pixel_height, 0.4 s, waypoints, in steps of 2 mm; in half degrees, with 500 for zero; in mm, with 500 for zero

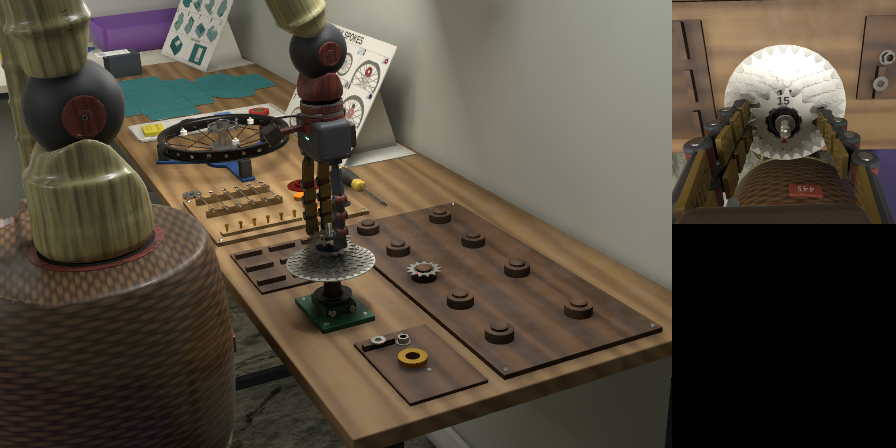R -41 541 1298, 0 100 0, 42 0 -91, 63. Camera 1487, -2 38 92, 100 6 0

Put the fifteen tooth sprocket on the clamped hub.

R328229471500500500494
